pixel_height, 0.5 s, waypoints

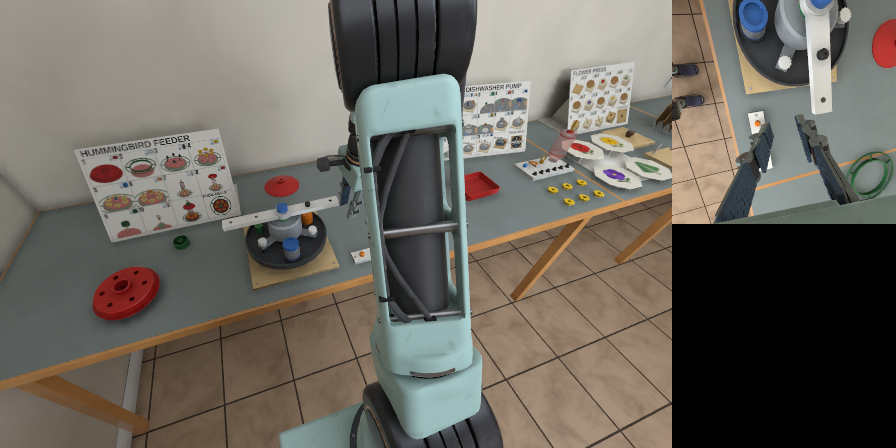R 33 526 594, -10 97 21, -44 -23 87, 36. Base. Camera 727, 0 71 70, 100 0 0

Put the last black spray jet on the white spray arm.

R373228117478489488495 B500500500
